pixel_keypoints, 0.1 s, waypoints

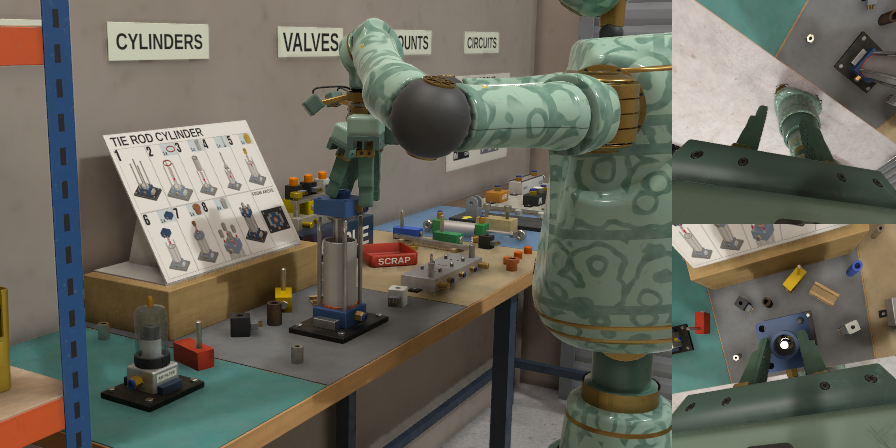R 7 -63 1600, -32 87 38, 54 -16 83, 36. L 49 -42 1339, 0 98 20, 21 -20 96, 44. Base. Camera 506, 0 -98 -20

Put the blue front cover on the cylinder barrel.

R526365501500458511506456492 L533334500536451500528462500 B500500500
